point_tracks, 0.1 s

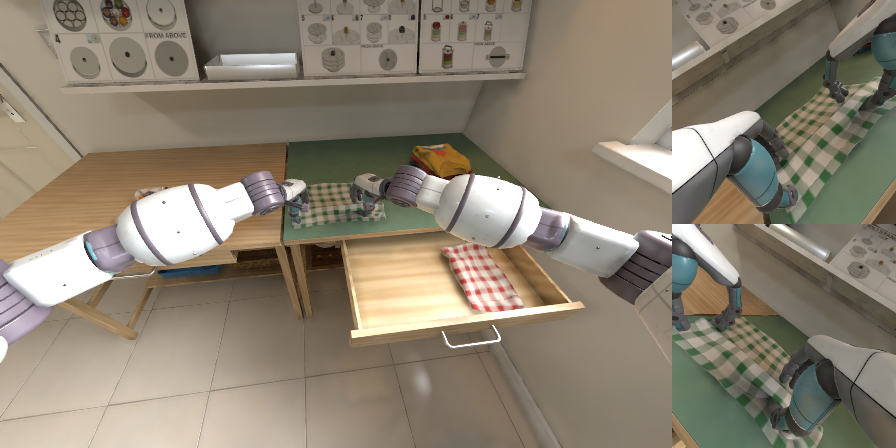R 86 -66 779, -10 50 86, -38 -82 43, 44, tips 21 26 153, 30 90 155, 6 91 155. L -121 -45 760, 4 53 84, -17 84 -52, 45, tips 21 -25 153, 30 -91 154, 6 -90 154. Base. Head -9 46. Camera 1322, 0 -70 -72
0: (367.4, 181.1, 0.676)
1: (363.7, 211.3, 0.765)
2: (355.8, 196.9, 0.793)
3: (0.021, 0.026, 0.153)
4: (0.030, 0.090, 0.155)
5: (0.006, 0.091, 0.155)
10: (292.1, 186.0, 0.659)
11: (296.8, 217.7, 0.743)
12: (301.6, 202.2, 0.777)
13: (0.021, -0.025, 0.153)
14: (0.030, -0.091, 0.154)
15: (0.006, -0.090, 0.154)
base: (0.000, 0.000, 0.000)
head: (-0.150, 0.799)

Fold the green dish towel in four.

0: (367.8, 182.0, 0.674)
1: (364.0, 212.1, 0.763)
2: (356.1, 197.7, 0.791)
10: (292.1, 186.8, 0.659)
11: (296.8, 218.3, 0.743)
12: (301.6, 202.9, 0.777)
13: (0.021, -0.025, 0.154)
14: (0.030, -0.090, 0.154)
head: (-0.152, 0.799)
